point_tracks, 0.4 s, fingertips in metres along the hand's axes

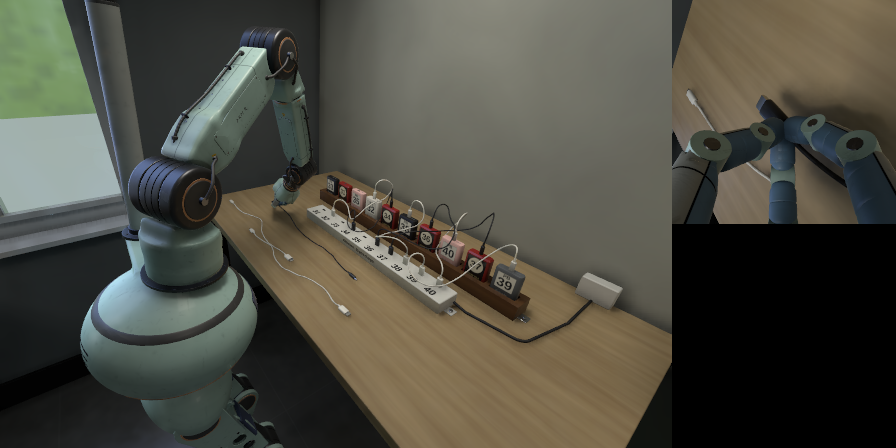R -217 -81 1199, -44 34 83, 39 91 -16, 0, tips 0 -7 147, 7 3 147, -7 3 147. Base. Camera 556, 3 -88 -48
0: (287.1, 187.4, 1.099)
1: (275.9, 198.8, 1.200)
2: (277.8, 203.6, 1.197)
3 thumb: (0.000, -0.007, 0.147)
4 index: (0.007, 0.003, 0.147)
5 middle: (-0.007, 0.003, 0.147)
base: (0.000, 0.000, 0.000)

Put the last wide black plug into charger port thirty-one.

0: (286.8, 181.8, 1.089)
1: (275.4, 193.8, 1.190)
2: (277.4, 198.6, 1.187)
3 thumb: (0.000, -0.001, 0.144)
4 index: (0.000, 0.000, 0.142)
5 middle: (0.000, 0.000, 0.142)
